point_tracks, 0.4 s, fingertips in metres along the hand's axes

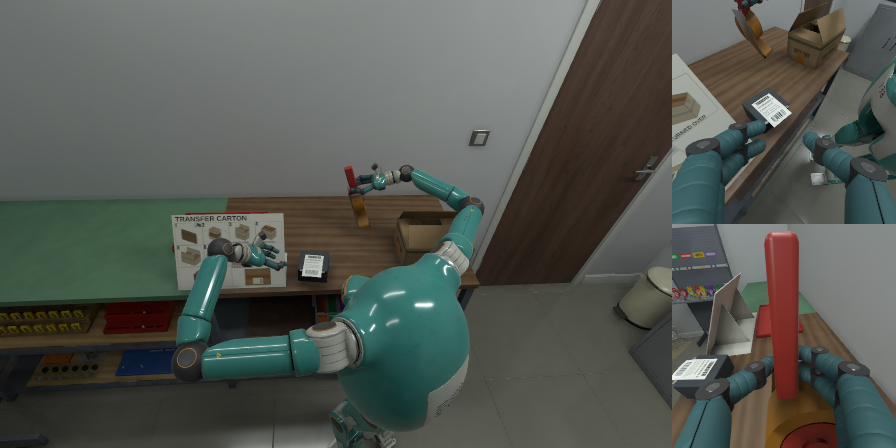R 74 -156 1516, -94 23 23, 3 -65 76, 16, tips 0 -16 144, 12 17 146, -12 17 146. L -195 117 1183, 57 18 80, 64 52 -57, 40, tips 0 29 145, 12 -28 147, -12 -28 146. Base. Camera 1135, 4 -75 -66
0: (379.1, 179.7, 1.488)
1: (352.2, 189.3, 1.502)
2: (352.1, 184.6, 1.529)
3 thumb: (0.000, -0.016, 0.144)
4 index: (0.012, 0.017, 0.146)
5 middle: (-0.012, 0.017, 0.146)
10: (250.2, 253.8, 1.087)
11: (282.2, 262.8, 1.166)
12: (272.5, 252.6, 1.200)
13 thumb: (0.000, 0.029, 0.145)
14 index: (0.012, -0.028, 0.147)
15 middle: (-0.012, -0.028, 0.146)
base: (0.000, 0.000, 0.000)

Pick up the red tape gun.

0: (380.2, 172.5, 1.463)
1: (352.8, 181.4, 1.484)
2: (352.8, 178.7, 1.500)
3 thumb: (0.000, 0.010, 0.132)
4 index: (0.012, -0.006, 0.135)
5 middle: (-0.012, -0.007, 0.135)
10: (250.3, 253.9, 1.086)
11: (282.2, 262.9, 1.166)
12: (272.6, 252.7, 1.200)
15 middle: (-0.012, -0.027, 0.146)
